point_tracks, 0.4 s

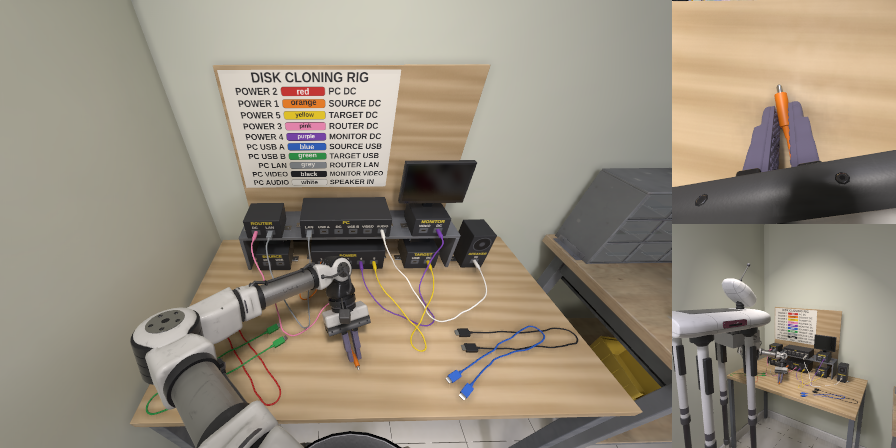R 46 333 640, 21 98 1, -95 21 -25, 10. Base. Camera 672, 0 -79 -61
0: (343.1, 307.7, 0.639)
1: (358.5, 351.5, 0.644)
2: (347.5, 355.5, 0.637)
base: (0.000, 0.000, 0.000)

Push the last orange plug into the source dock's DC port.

0: (343.0, 303.3, 0.628)
1: (357.1, 348.6, 0.631)
2: (349.6, 351.3, 0.626)
